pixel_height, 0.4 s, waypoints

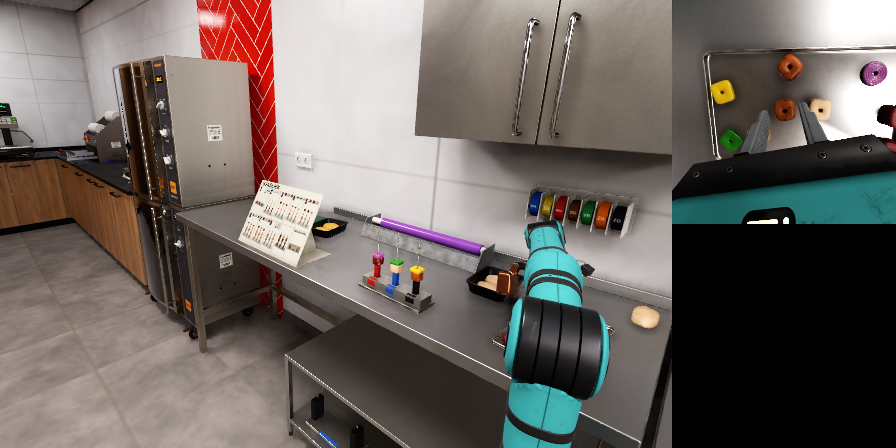R 621 542 888, 27 94 -21, -61 0 -79, 41. Base. Camera 602, 0 31 95, 100 -1 0

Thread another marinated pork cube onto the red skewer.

R558326025500501500500 B500500500
